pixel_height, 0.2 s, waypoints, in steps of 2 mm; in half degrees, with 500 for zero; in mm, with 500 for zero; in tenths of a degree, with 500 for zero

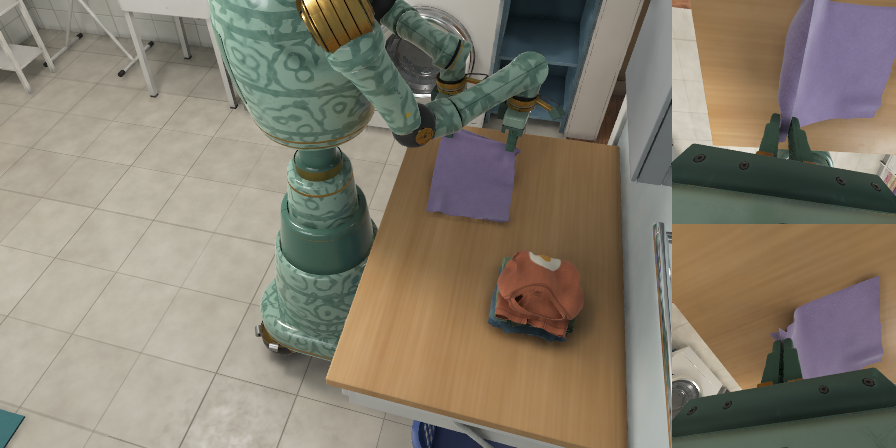R 367 897 1070, -2 100 2, -43 1 -90, 2. L 230 893 1134, 6 100 -4, -44 -1 -90, 13. Base. Camera 1790, -5 73 68, 100 6 0

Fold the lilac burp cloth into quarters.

R510143453500501500502 L450126455500504499494 B500500500
